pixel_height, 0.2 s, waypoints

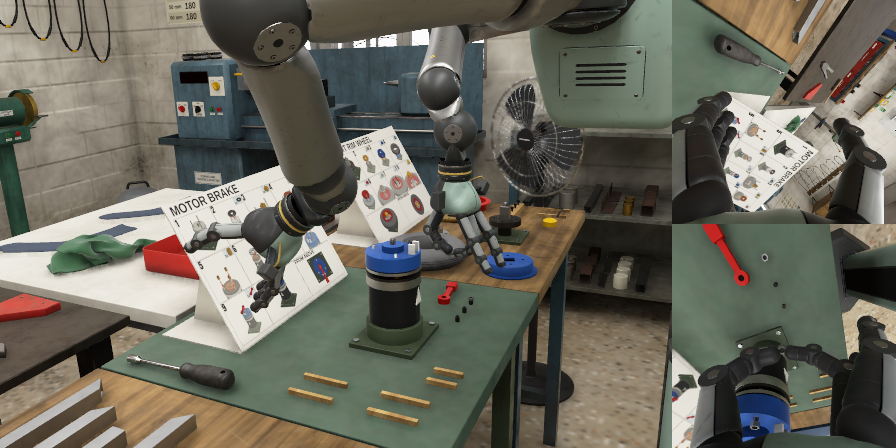R 202 403 1126, -1 100 -1, 71 0 -71, 4, tips 0 -13 129, 23 86 142, 0 8 131, -23 87 141. L -183 340 926, -71 62 34, -69 -70 -17, 117, tips 0 69 145, 23 -66 147, 0 -66 147, -23 -66 147. Base. Camera 543, -1 28 96, 100 5 0

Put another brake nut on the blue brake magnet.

R445234185500488499496t500504498i500499500m500494497r500504497 L228270203t500501500m500499500r500500500
